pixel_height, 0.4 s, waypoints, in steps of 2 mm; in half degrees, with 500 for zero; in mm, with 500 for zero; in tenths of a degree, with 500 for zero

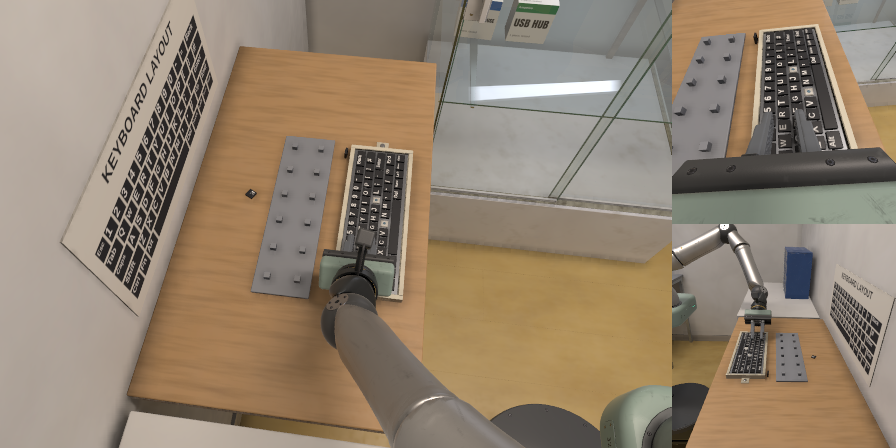R 37 770 398, 11 57 82, 99 0 -13, 25. Base. Camera 1652, -1 87 49, 100 1 0

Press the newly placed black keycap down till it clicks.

R360242443500500500505 B499500500
